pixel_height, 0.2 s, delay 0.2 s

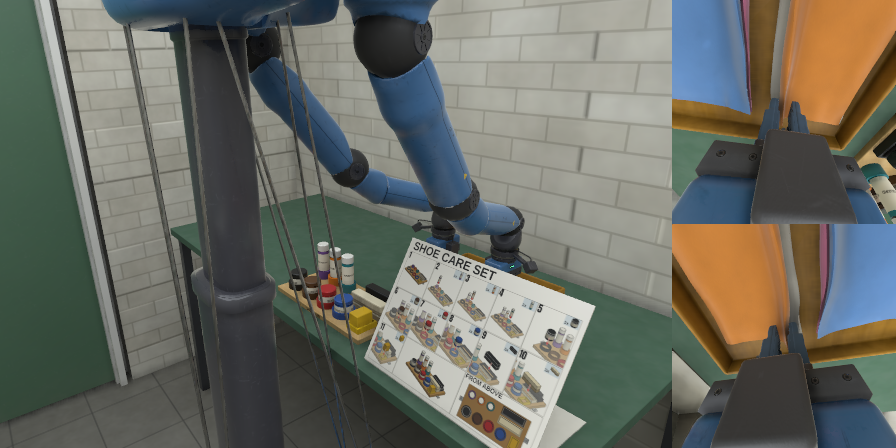R 413 640 1160, -1 100 0, 80 0 60, 15. L 292 639 1323, 0 100 0, -80 0 -60, 16. Base. Camera 680, -1 33 94, 100 3 0

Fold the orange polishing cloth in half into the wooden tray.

R501299038503500496500 L442273040503500495500 B500500500
